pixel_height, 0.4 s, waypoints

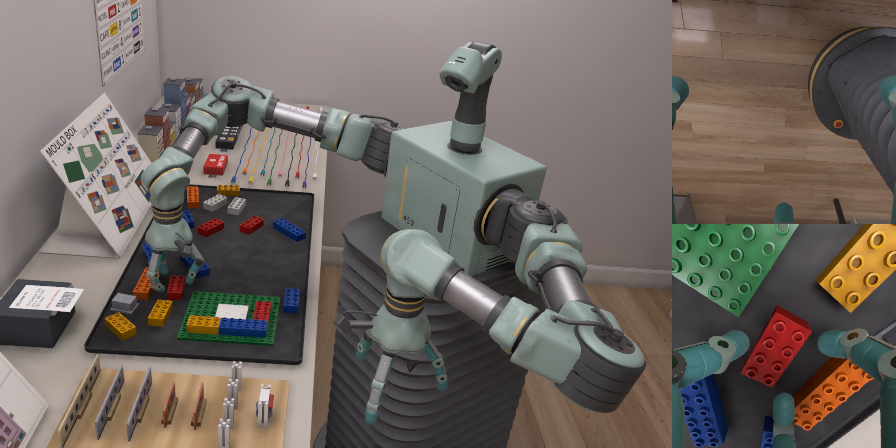R -299 803 1174, 0 100 0, -100 0 -10, 59, tips 0 -38 147, 32 18 146, -33 19 146. L 144 710 782, 0 100 0, -55 0 83, 142, tips 0 82 147, 71 -41 147, -71 -41 147. Base. Camera 843, 4 48 88, 100 -8 0

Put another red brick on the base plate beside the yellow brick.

R171282027500500501501t500500500i500500500m500500500 L391381133 B500501500
